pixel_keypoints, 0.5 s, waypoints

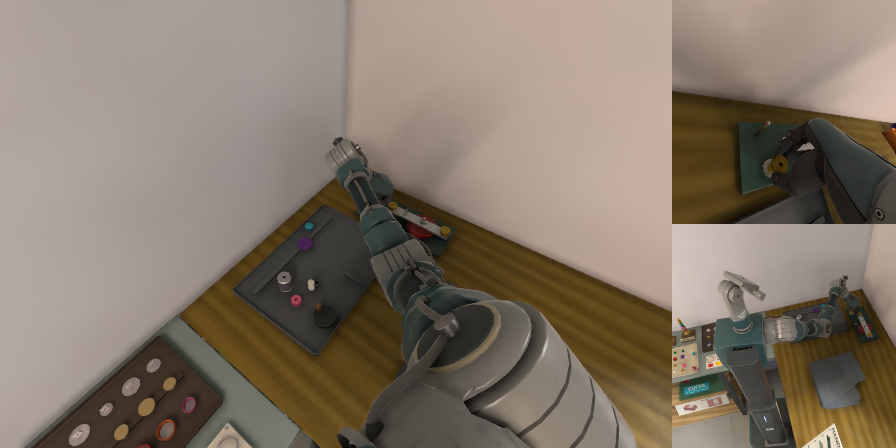R 114 -62 892, 0 66 75, 96 -21 19, 19, tips 14 27 125, 24 60 126, 6 62 125, -11 43 56, -22 42 51. Base. Head -46 48. Camera 683, 0 -67 -75

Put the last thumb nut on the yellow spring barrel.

R541420499529470497543466500t499498500i500502500m500501500r500499500l501500500
